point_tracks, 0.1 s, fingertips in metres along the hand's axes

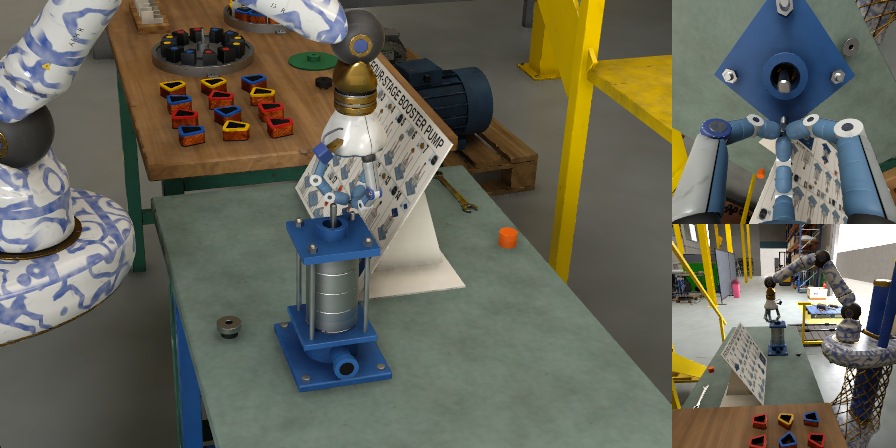R 24 -29 1608, -2 88 47, -51 -41 75, 8, tips 0 -13 131, 10 5 132, -10 5 132. Base. Camera 958, 2 -88 -47
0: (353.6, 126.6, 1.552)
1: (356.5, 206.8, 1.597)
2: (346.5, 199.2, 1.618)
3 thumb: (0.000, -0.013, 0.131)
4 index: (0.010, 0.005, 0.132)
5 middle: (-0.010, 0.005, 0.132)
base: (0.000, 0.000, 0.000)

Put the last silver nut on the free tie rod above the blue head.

0: (352.8, 129.4, 1.554)
1: (354.6, 208.5, 1.602)
2: (347.4, 203.0, 1.617)
3 thumb: (0.000, -0.010, 0.130)
4 index: (0.006, 0.004, 0.129)
5 middle: (-0.006, 0.003, 0.130)
